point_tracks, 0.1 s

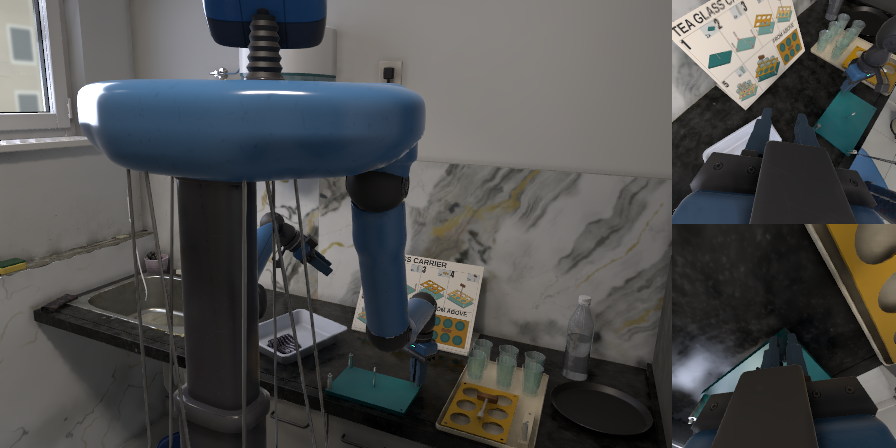R 236 443 1496, -2 97 23, 55 20 -81, 12. L -29 137 1633, 73 61 31, 9 36 -93, 35. Base. Camera 810, 2 -97 -23
0: (419.4, 338.6, 1.468)
1: (413.2, 374.7, 1.509)
2: (420.8, 379.6, 1.483)
10: (297.1, 243.8, 1.596)
11: (326.4, 270.7, 1.608)
12: (325.1, 263.0, 1.658)
base: (0.000, 0.000, 0.000)

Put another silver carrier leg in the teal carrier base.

0: (419.5, 338.7, 1.469)
1: (411.9, 373.8, 1.514)
2: (422.3, 380.6, 1.479)
10: (297.1, 243.9, 1.596)
11: (326.4, 270.7, 1.608)
12: (325.2, 263.0, 1.659)
